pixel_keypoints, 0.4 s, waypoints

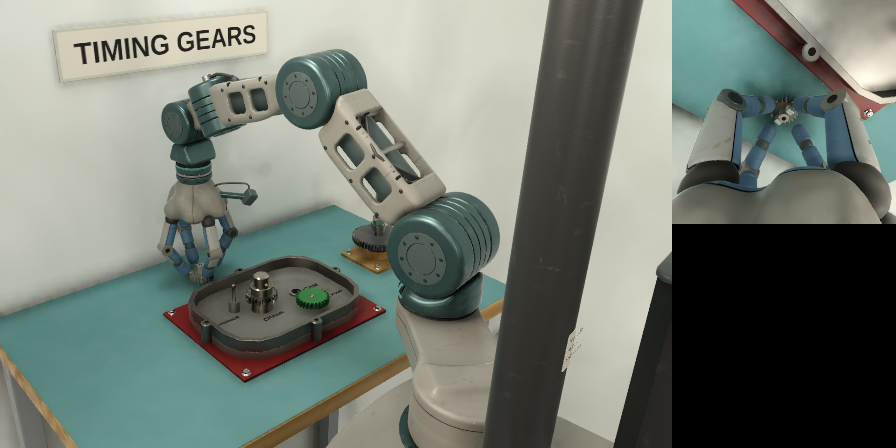R -244 67 1217, -3 91 42, -82 23 -53, 40, tips 0 -29 157, 29 0 157, 0 29 157, -29 0 158. Base. Camera 616, 3 -91 -42

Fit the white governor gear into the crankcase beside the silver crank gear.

R360466502378552501351563503t500502500i498500500m500498500r503500499 B500500500
